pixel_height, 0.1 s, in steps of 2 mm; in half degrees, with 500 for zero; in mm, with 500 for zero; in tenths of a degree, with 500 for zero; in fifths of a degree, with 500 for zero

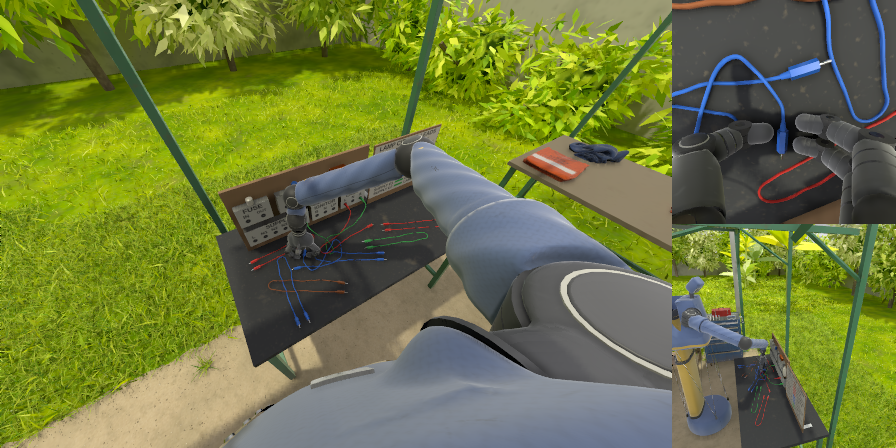R -155 906 586, -1 100 0, -100 -1 10, 24, tips 0 -24 158, 15 22 160, -15 22 160. Base. Head -23 49. Camera 908, 0 76 66, 100 0 0

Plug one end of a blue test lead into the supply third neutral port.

R303254002500500500488t500507500i500495500m500495500 B500500500
